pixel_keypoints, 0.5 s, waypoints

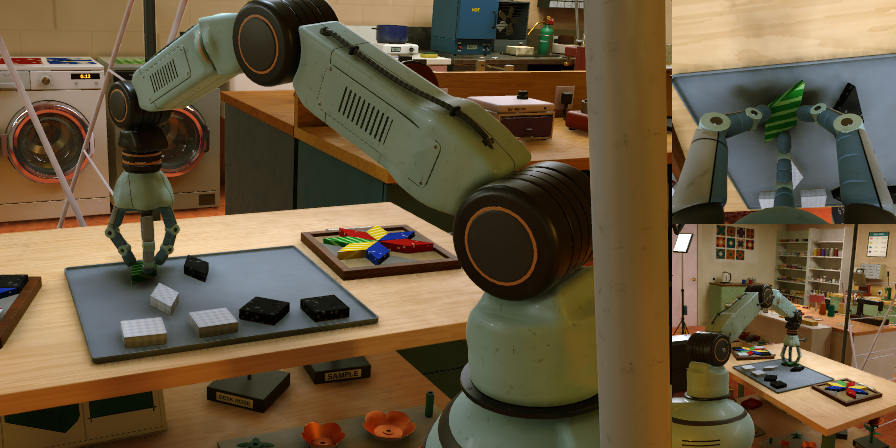R -306 58 1282, -3 96 28, 98 9 -18, 34, tips 0 -25 145, 21 13 146, -22 13 146. Base. Camera 1314, 4 -96 -29

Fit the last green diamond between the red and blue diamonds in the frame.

R319411496311519494331522498t500504499i494496498m506496498 B500500500
